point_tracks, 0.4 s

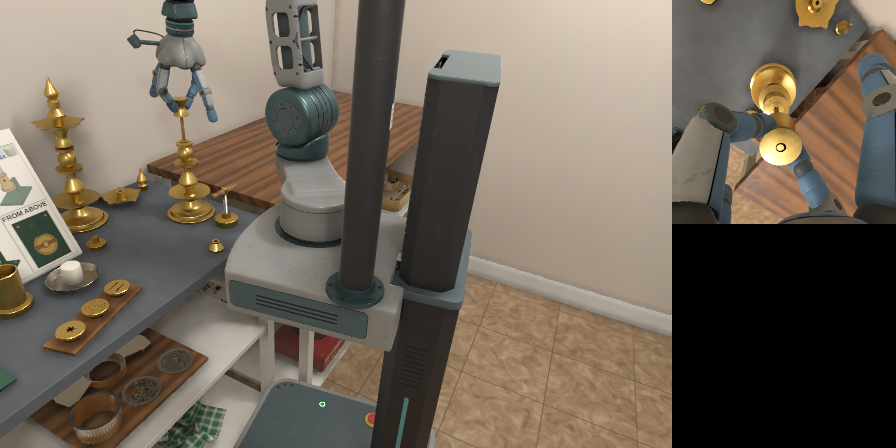R -367 -288 1126, -15 83 54, 53 -40 75, 15, tips 0 -23 156, 97 0 156, 0 11 156, -98 0 156. Base. Camera 579, 6 -87 -49
0: (179.7, 51.0, 1.061)
1: (175.5, 104.1, 1.113)
2: (186.9, 101.1, 1.139)
3: (0.000, -0.023, 0.156)
4: (0.097, 0.000, 0.156)
5: (0.000, 0.011, 0.156)
6: (-0.098, 0.000, 0.156)
base: (0.000, 0.000, 0.000)

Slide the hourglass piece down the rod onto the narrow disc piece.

0: (181.9, 71.7, 1.083)
1: (179.9, 122.0, 1.141)
2: (186.5, 120.1, 1.156)
3: (0.000, -0.011, 0.151)
5: (0.000, -0.012, 0.142)
